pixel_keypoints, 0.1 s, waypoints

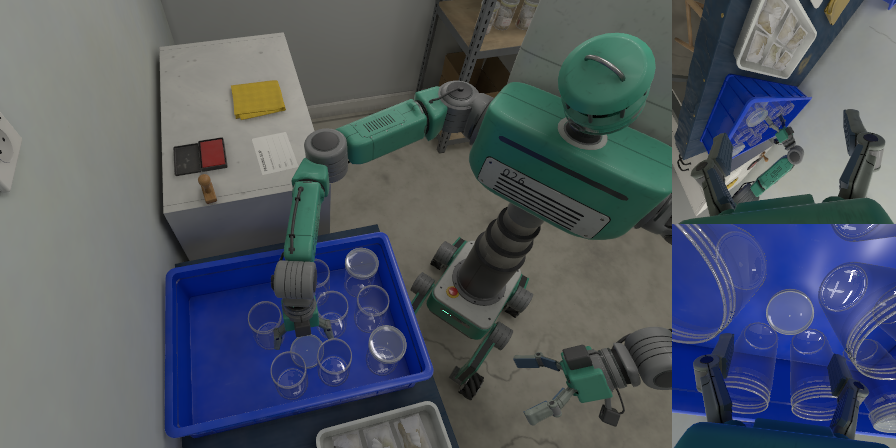R -73 265 950, 2 73 69, 98 -14 12, 104. L 329 293 744, -84 37 39, -25 37 -89, 116. Base. Camera 1044, 2 -56 -83

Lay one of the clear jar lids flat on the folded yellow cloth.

R464633523441685520494669522 L754719501688788501677705500 B500500500
